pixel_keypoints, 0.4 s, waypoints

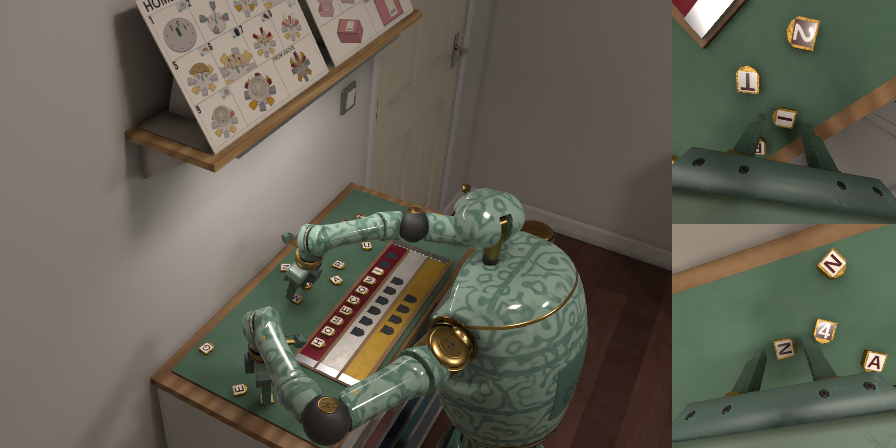R -108 179 2000, -26 67 70, 54 -50 67, 51. L -166 390 1725, -3 80 60, 15 60 -79, 51. Base. Camera 1407, 3 -79 -61

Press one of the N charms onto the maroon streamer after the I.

R472565507 L428692500 B500500500
